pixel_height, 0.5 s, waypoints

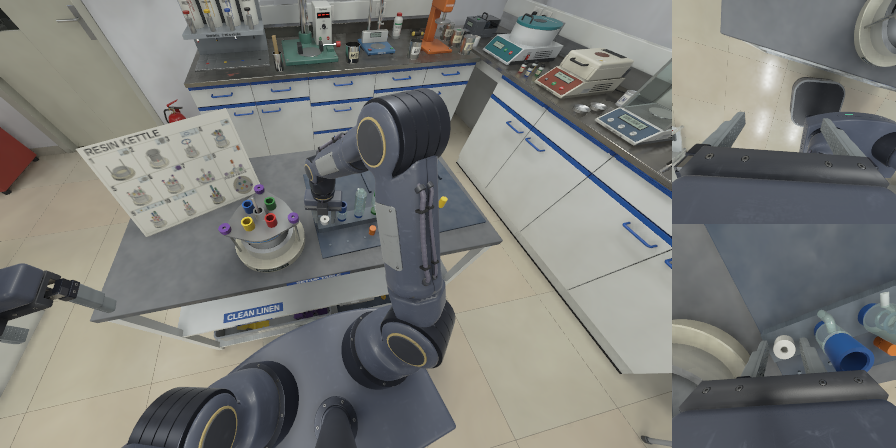R -37 610 446, -1 100 0, 100 1 -5, 44. L -427 373 78, 0 100 0, 93 0 37, 110. Base. Head -22 55. Camera 659, 0 82 57, 100 0 0

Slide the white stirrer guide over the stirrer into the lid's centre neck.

R324218049500500500460 L062319286 B500500500
